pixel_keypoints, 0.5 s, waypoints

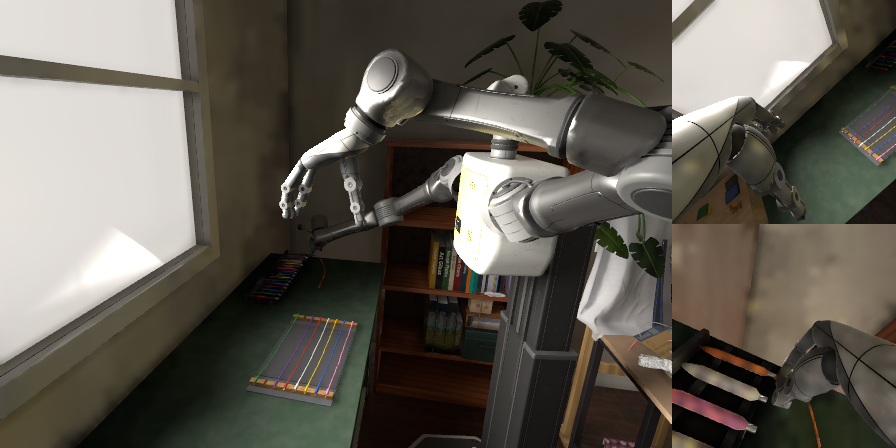R -121 153 1902, -27 91 33, 21 -28 94, 0, tips 18 43 123, 20 58 124, 7 49 68, -11 47 61. L -14 -18 650, -2 96 28, 93 12 -35, 104, tips 9 10 133, 25 -112 135, 6 -113 135, -11 -113 131. Base. Camera 718, 2 -96 -29

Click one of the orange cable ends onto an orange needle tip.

R481512500473546499474544499t504531482i506473480m500500501r500500500 L491375502524489501457477501 B500500501
